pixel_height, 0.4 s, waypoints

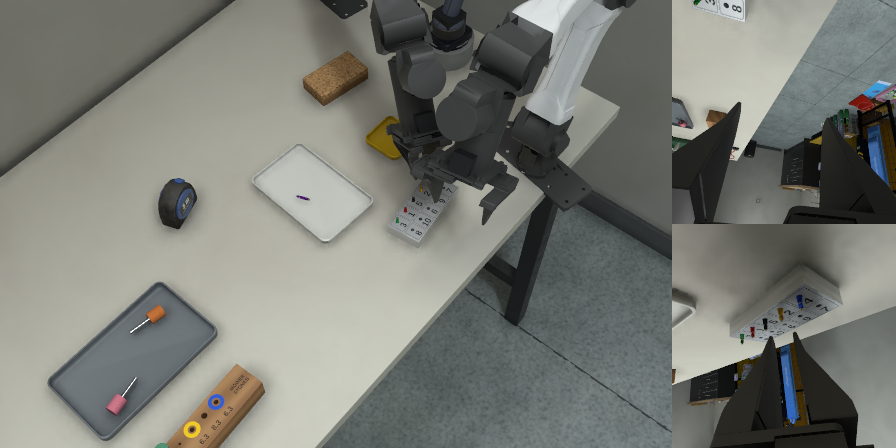R 84 1059 805, 17 79 -59, 96 1 29, 18. L 134 973 673, -27 86 -43, 85 0 -53, 75. Camera 1120, -4 83 55, 100 5 0

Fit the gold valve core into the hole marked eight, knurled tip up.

R419180040502500499500 L461205147500500500500
